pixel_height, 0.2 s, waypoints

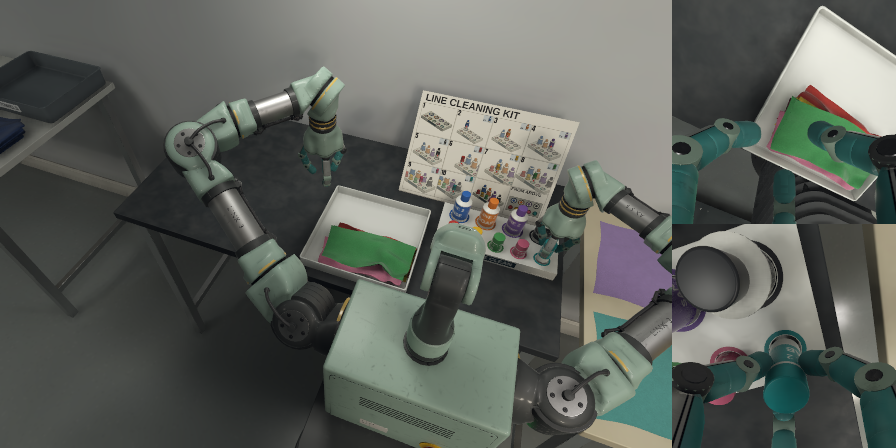R 545 865 659, 4 100 3, 38 1 -92, 24, tips 0 -19 146, 18 11 146, -18 10 146. L -27 720 779, 0 100 7, 78 -4 63, 42, tips 0 29 147, 25 -14 146, -25 -14 147. Base. Camera 946, 0 76 65, 100 0 0

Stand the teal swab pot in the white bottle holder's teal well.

R547247079500500500485t500512494i484491492m517490491 L323171226i500500500m500500500 B500500500
